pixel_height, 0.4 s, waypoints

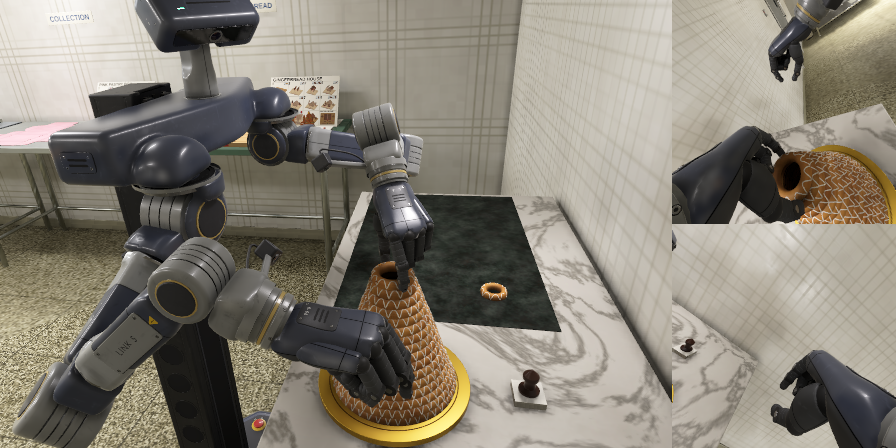R 34 375 360, 42 90 -9, 88 -43 -18, 12, tips 15 28 124, 15 67 126, 7 43 74, -10 40 66, -22 39 59. L 72 382 610, 1 100 -3, -25 3 97, 44, tips 14 -4 124, 15 -83 125, 7 -43 68, -10 -41 61, -21 -40 55. Base. Camera 617, -2 43 90, 100 5 0

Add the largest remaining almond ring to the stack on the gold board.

R385390242500500500499t500500500i500500500m500499499r500500500l501501499 L394271237500500500505t501504500i500496500m500500500r500500500l500501500 B500500500
